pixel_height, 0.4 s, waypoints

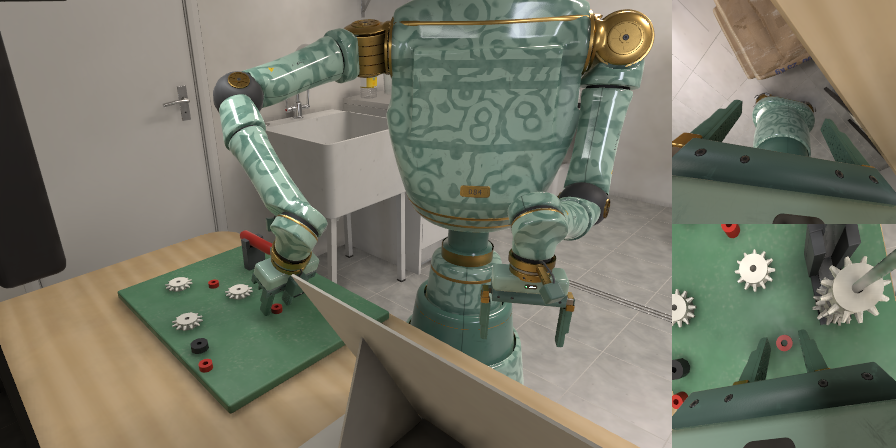R -131 501 791, -29 90 32, 75 0 67, 40. L 297 508 681, 0 100 0, -97 0 23, 110. Camera 538, -1 40 92, 100 4 0

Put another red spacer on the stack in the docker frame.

R276304032500500500500 L520333030
